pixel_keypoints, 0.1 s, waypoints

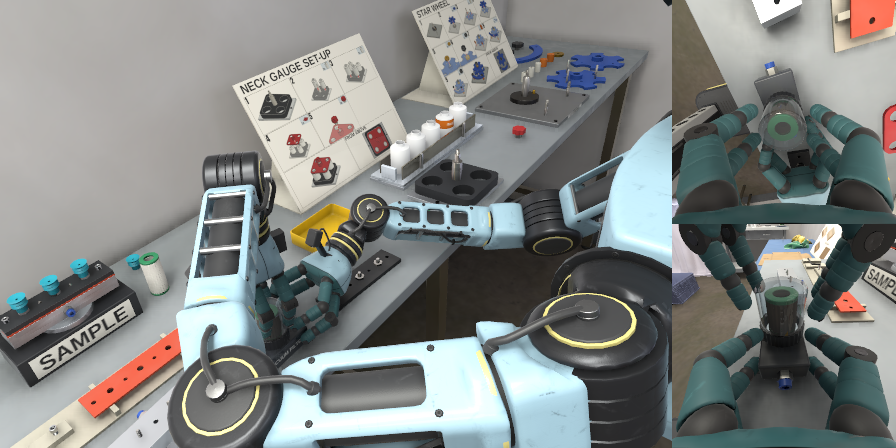R -74 150 812, -59 73 -36, -75 -31 58, 42, tips 19 -29 131, 19 29 131, -19 33 131, -19 -33 131. L -103 127 761, 9 82 56, -56 -42 71, 53, tips 19 35 131, 19 -35 130, -19 -34 131, -19 34 131. Base. Camera 608, -9 -82 -56

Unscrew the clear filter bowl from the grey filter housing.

R497556500465654501439631498t500500500i500500500m500459484r500541485 L414530500433601508424657492t500500500i500500500m500499500r500501500 B501500500
